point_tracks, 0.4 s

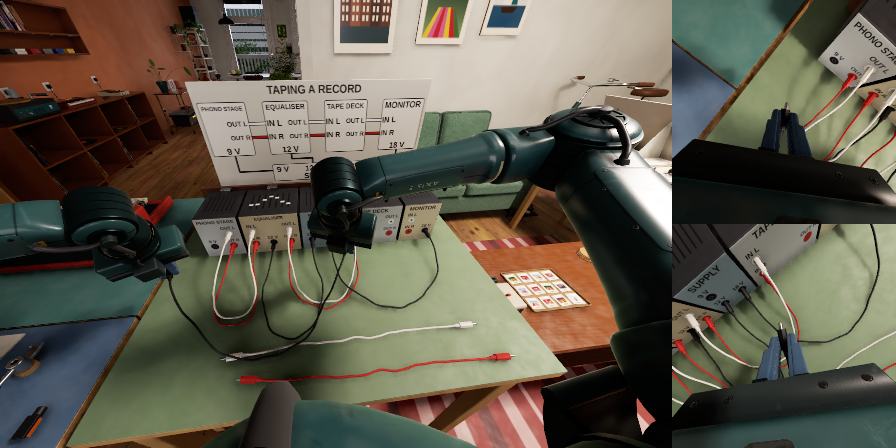R 22 48 477, 11 46 88, 96 19 -22, 11. L -342 95 455, -23 50 83, 84 -32 43, 11. Base. Camera 480, 0 -79 -62
0: (340.5, 218.6, 0.371)
1: (338.4, 244.1, 0.480)
2: (352.5, 247.2, 0.473)
10: (137.0, 245.1, 0.355)
11: (175.5, 266.7, 0.462)
12: (157.7, 273.0, 0.448)
base: (0.000, 0.000, 0.000)

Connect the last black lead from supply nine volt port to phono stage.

0: (316.1, 205.7, 0.423)
1: (314.4, 231.9, 0.530)
2: (322.9, 232.0, 0.530)
10: (163.2, 235.0, 0.424)
11: (196.0, 255.4, 0.531)
12: (186.7, 257.0, 0.527)
